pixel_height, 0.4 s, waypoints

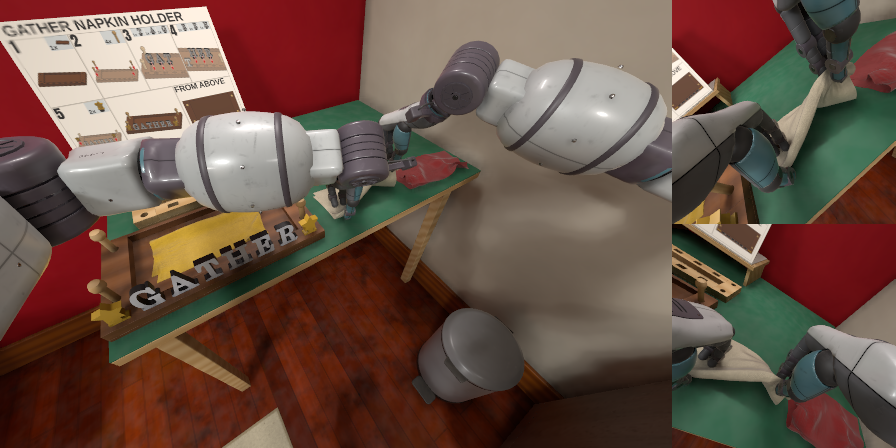R 141 362 538, 0 100 0, -47 0 88, 0, tips 21 49 154, 30 67 155, 6 63 154. L 21 436 452, 1 100 0, 35 0 -94, 30, tips 22 -33 153, 30 -83 155, 6 -83 154. Base. Camera 458, 0 75 67, 100 0 0

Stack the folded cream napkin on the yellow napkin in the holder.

R389161096500500500500t501517494i499489496m499496498 L342204020500500500486t500494500i500510500m500508500 B500500500
